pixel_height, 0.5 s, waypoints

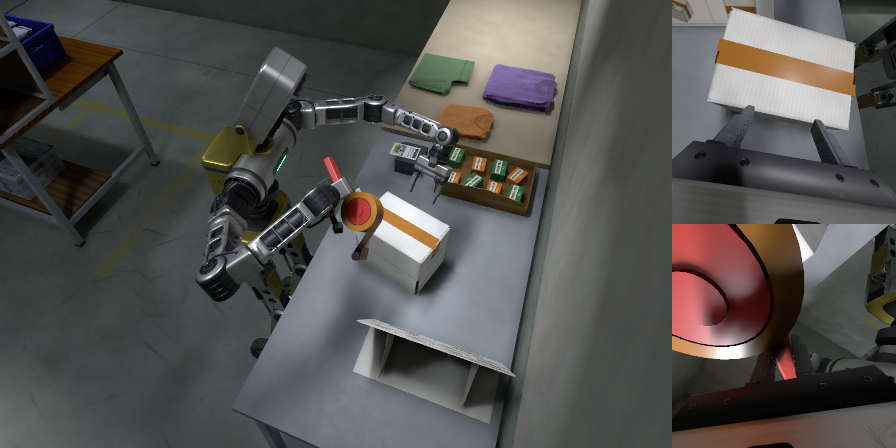R -21 955 905, 29 58 76, -82 56 -12, 22. L 241 1159 1063, -35 84 -42, -76 0 65, 80. Base. Camera 1411, -3 77 63, 100 4 0

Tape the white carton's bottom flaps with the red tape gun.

R330234453432469503478 L421194252500500500500 B500500500
